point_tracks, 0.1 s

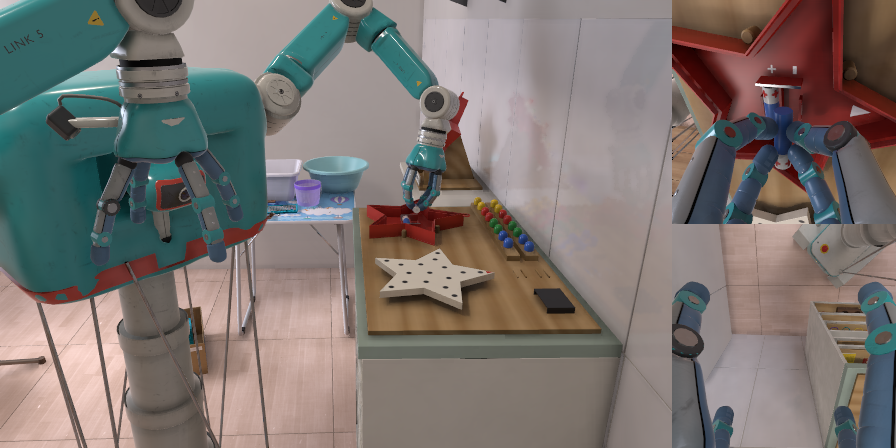R -158 6 524, 2 93 36, 69 -27 67, 126, tips 0 -73 123, 72 0 123, 0 72 123, -72 0 123. L 174 -44 1157, -19 96 19, 71 0 71, 14, tips 0 12 123, 15 0 123, 0 -16 123, -13 0 123. Base. Camera 436, -2 -93 -36
0: (156.2, 104.3, 0.482)
1: (99.1, 251.8, 0.475)
2: (234.2, 210.1, 0.573)
3: (0.000, -0.073, 0.123)
4: (0.072, 0.000, 0.123)
5: (0.000, 0.072, 0.123)
6: (-0.072, 0.000, 0.123)
10: (428.4, 147.4, 1.133)
11: (420.4, 202.8, 1.169)
12: (411.0, 202.3, 1.145)
13: (0.000, 0.012, 0.123)
14: (0.015, 0.000, 0.123)
15: (0.000, -0.016, 0.123)
16: (-0.013, 0.000, 0.123)
base: (0.000, 0.000, 0.000)

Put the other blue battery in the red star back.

0: (156.3, 104.6, 0.481)
1: (99.1, 252.1, 0.475)
2: (234.3, 210.4, 0.573)
10: (428.0, 148.8, 1.135)
11: (417.8, 203.9, 1.166)
12: (412.2, 203.7, 1.152)
13: (0.000, 0.003, 0.118)
14: (-0.001, 0.000, 0.115)
15: (0.000, 0.000, 0.114)
16: (0.000, 0.000, 0.116)
